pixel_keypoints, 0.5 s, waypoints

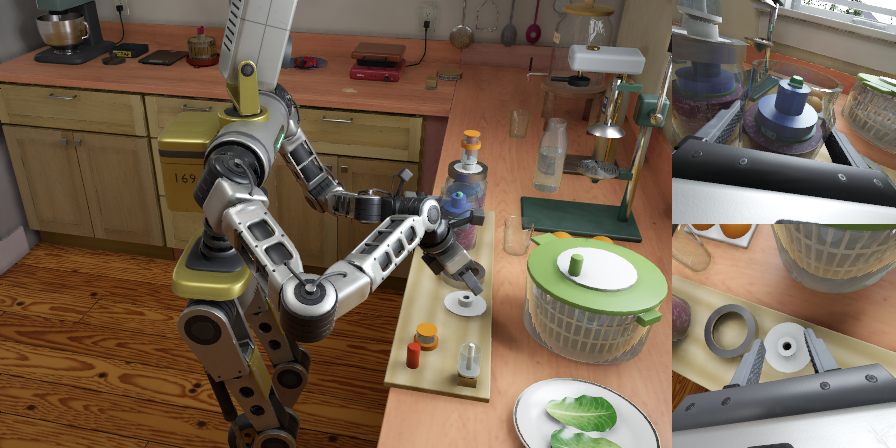R 261 111 1251, 54 62 57, 34 46 -82, 52. L 279 -24 1455, 99 5 9, 6 49 -87, 100. Base. Camera 1703, 0 -87 -49

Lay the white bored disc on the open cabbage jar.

R601553516619590515638620515 L569479500625500503614467497 B500500500
